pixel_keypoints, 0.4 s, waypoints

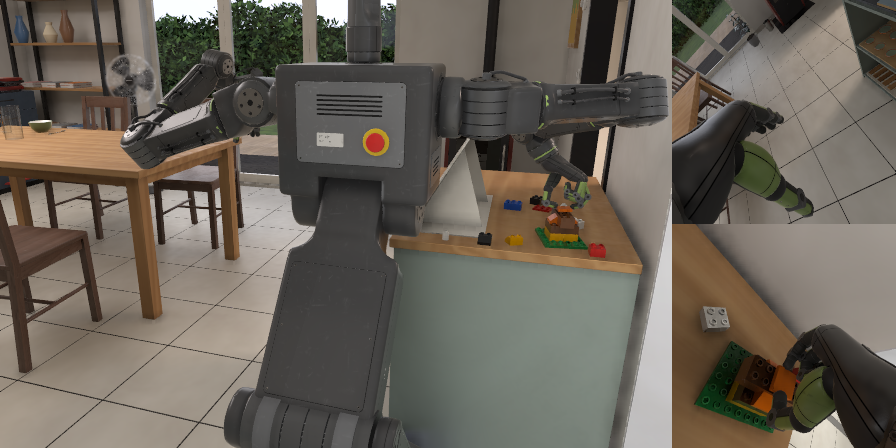R 556 -32 1322, -4 99 13, 97 7 -23, 18, tips 16 21 107, 18 63 108, 6 44 66, -10 42 59, -21 41 53. L -251 -248 1530, 0 95 31, -32 29 -90, 96, tips 15 12 123, 21 -106 124, 4 -106 125, -13 -107 122, -28 -104 102. Base. Camera 1265, 0 -95 -31

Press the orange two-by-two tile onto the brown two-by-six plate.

R732405500722478499732480501t500501499i501494498m500500499r500500499l500500500 L408301500 B500500500
